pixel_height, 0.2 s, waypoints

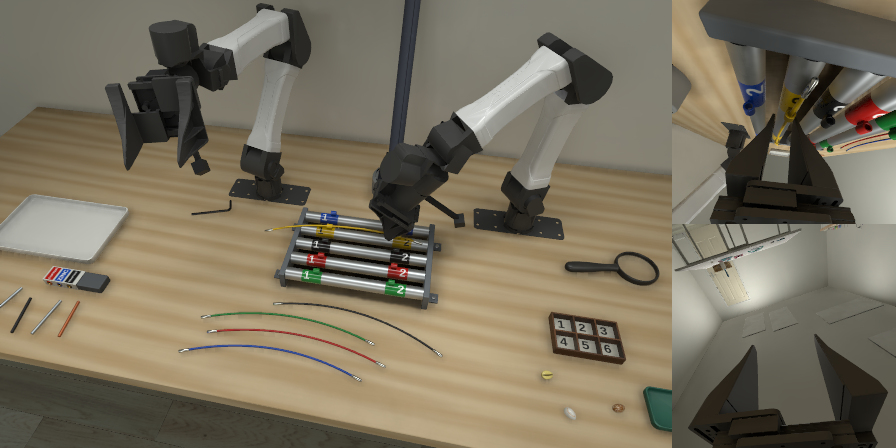R -269 414 537, -2 -10 -100, 100 -6 -1, 75. L 107 720 680, -54 83 13, -22 1 -97, 24. Camera 775, -1 71 70, 100 1 0

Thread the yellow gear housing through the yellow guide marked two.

L392231057500499500500
